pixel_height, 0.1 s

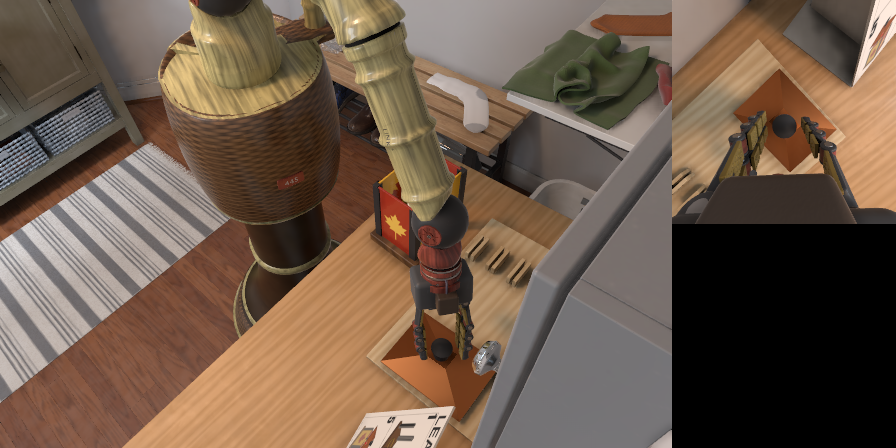R 99 867 403, 3 97 -26, -99 0 -12, 56. Camera 956, -8 78 62, 99 10 0

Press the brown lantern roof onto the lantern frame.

R441345088500500500460
